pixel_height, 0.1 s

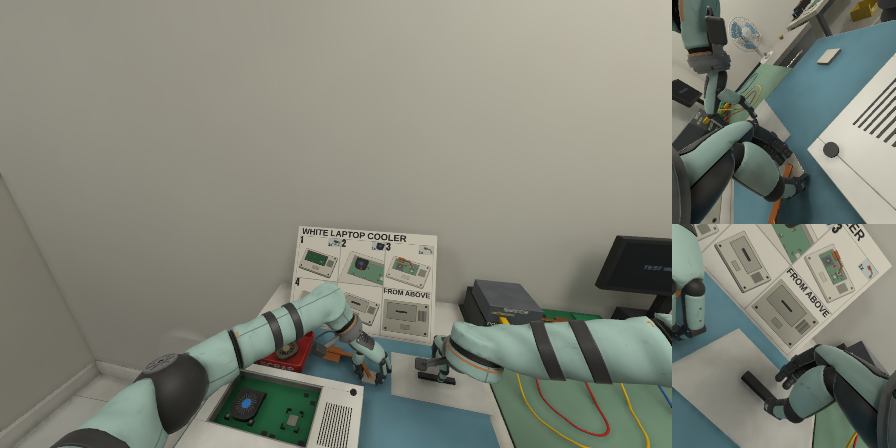R 224 493 375, 0 100 1, 22 -1 98, 24, tips 13 21 104, 18 58 105, 3 57 105. L 71 514 376, 1 100 0, -97 1 25, 25, tips 13 -18 104, 18 -55 105, 3 -56 105. Base. Camera 541, 0 36 93, 100 1 0

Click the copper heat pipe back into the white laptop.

R438369048500500500499t500500500i500500500m500501500 L370369047503498499485t502477493i499516495m501508497 B500500500
